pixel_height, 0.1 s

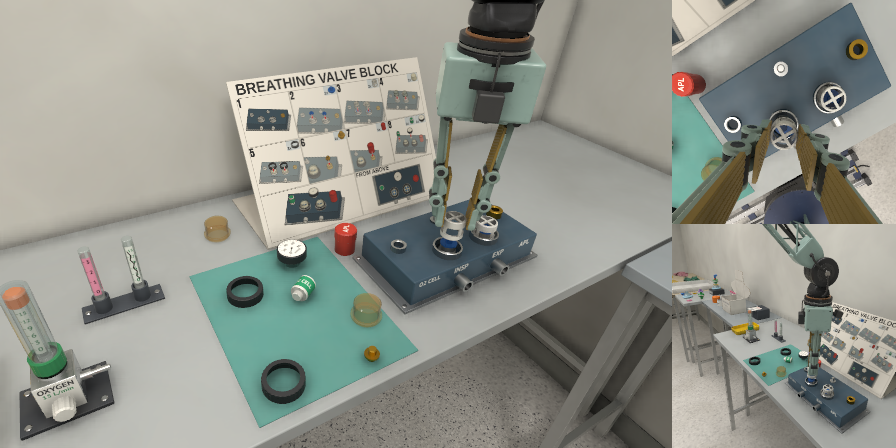R 205 381 591, 0 100 0, 99 0 -15, 35. Base. Camera 512, 2 57 82, 100 -4 0

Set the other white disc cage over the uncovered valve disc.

R453217117500499500496 B500500500
